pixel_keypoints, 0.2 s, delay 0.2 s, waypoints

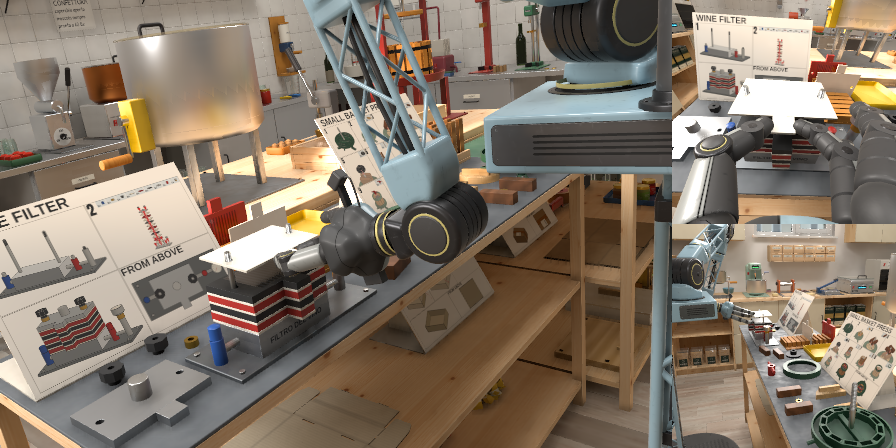R -59 46 929, -69 17 70, 63 -32 71, 25, tips 0 -26 175, 30 94 176, 0 23 177, -30 95 177. Base. Camera 472, -13 -94 -30

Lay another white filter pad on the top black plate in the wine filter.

R516529502455551507468541496t500521492i500500500m500468486r500500499 B500500501
